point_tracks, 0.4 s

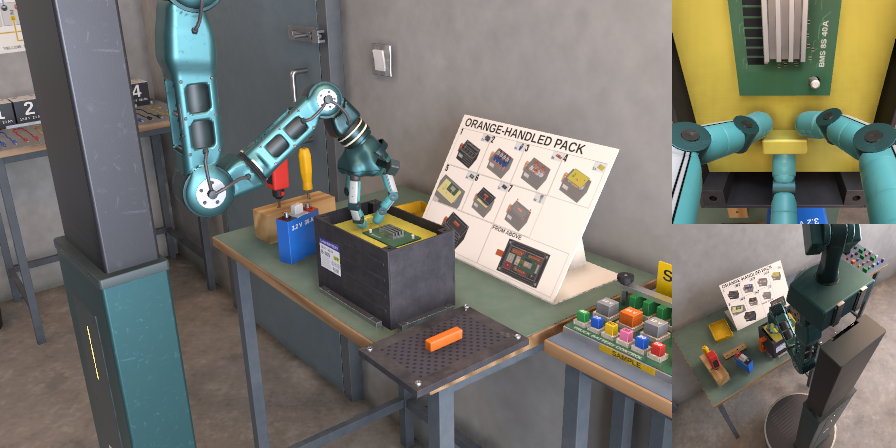R 59 -12 1397, 6 93 35, -100 8 -3, 23, tips 0 -19 152, 16 9 152, -19 11 152. Base. Camera 630, -7 -93 -35
0: (362.7, 156.4, 1.354)
1: (376.9, 216.0, 1.397)
2: (354.6, 217.7, 1.396)
3: (0.000, -0.019, 0.152)
4: (0.016, 0.009, 0.152)
5: (-0.019, 0.011, 0.152)
base: (0.000, 0.000, 0.000)

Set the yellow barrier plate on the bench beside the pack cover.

0: (363.0, 156.9, 1.354)
1: (375.2, 216.6, 1.397)
2: (356.8, 218.1, 1.396)
3: (0.000, -0.012, 0.152)
4: (0.010, 0.006, 0.152)
5: (-0.021, 0.011, 0.152)
base: (0.000, 0.000, -0.001)
